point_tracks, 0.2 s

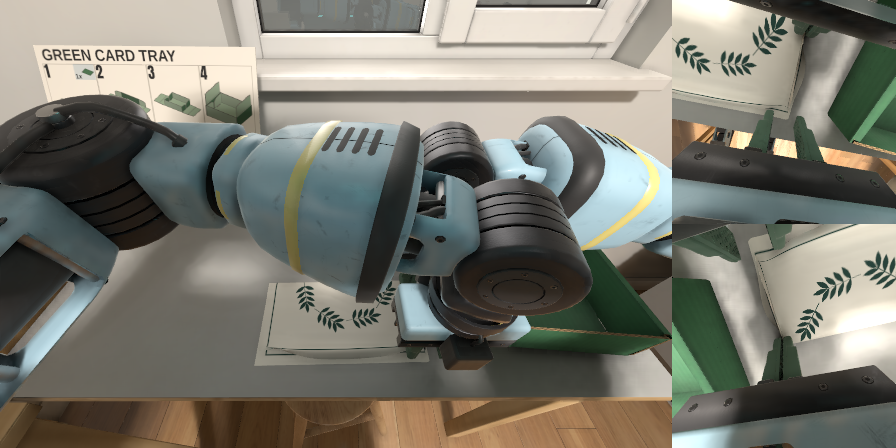R 116 87 410, 0 70 71, -100 0 0, 2. L 117 158 326, 0 69 73, 100 0 0, 30. Base. Head 0 46. Camera 1153, 0 -70 -72
0: (425.8, 225.4, 0.324)
1: (413.6, 277.2, 0.410)
2: (400.2, 277.2, 0.410)
10: (460.6, 303.8, 0.238)
11: (446.0, 346.7, 0.326)
12: (407.3, 346.7, 0.325)
base: (0.000, 0.000, 0.000)
head: (-0.001, 0.799)

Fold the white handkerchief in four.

0: (425.7, 225.2, 0.324)
1: (413.1, 277.1, 0.410)
2: (400.6, 277.1, 0.410)
10: (460.5, 307.0, 0.241)
11: (444.2, 347.9, 0.329)
12: (408.9, 347.9, 0.328)
